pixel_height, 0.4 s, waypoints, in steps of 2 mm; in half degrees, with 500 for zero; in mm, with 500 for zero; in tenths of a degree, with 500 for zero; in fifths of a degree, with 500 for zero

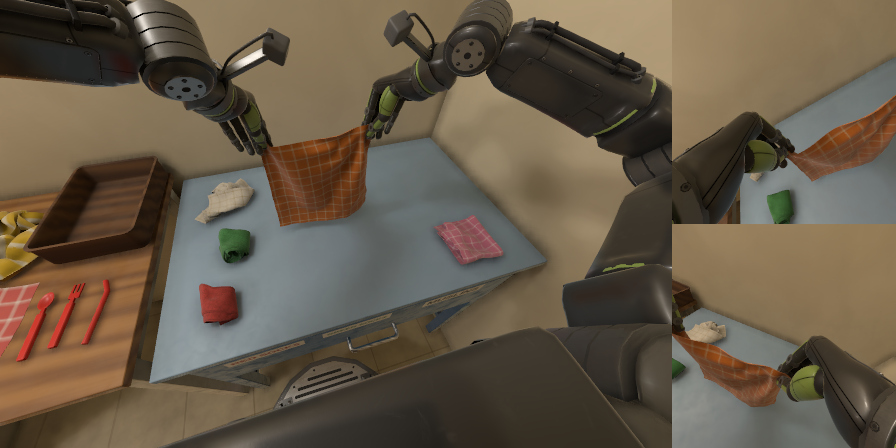R 68 264 448, -36 93 -9, -27 -1 96, 0, tips 14 45 123, 22 51 126, 4 47 125, -12 46 122, -27 49 109. L -140 264 396, 18 98 9, 26 4 -97, 0, tips 14 -55 121, 24 -54 127, 5 -38 120, -12 -47 122, -28 -49 110. Base. Head -15 52. Camera 1374, 0 79 61, 100 0 0

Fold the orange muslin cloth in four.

R362126548507501499500t507538476i497473486m502488493r500500500l500501500 L262139548504499502500t507469479i494531485m501502498r500500500l500499500 B500500500 E500500
